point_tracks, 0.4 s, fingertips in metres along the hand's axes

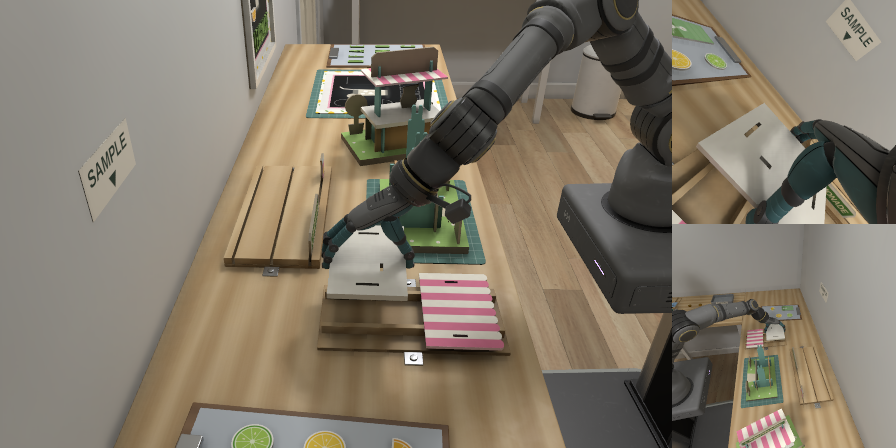R 44 53 800, 0 83 56, -100 -1 1, 81, tips 13 -15 101, 18 96 100, 3 92 104. Base. Camera 1385, -1 -84 -55
0: (370.8, 184.8, 0.733)
1: (404.8, 262.4, 0.799)
2: (330.1, 261.7, 0.800)
3 thumb: (0.013, -0.015, 0.101)
4 index: (0.018, 0.096, 0.100)
5 middle: (0.003, 0.092, 0.104)
base: (0.000, 0.000, 0.000)

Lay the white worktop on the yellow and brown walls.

0: (388.3, 90.5, 0.736)
1: (421.4, 175.9, 0.801)
2: (346.9, 175.7, 0.802)
3 thumb: (0.012, -0.011, 0.102)
4 index: (0.018, 0.092, 0.101)
5 middle: (0.003, 0.086, 0.106)
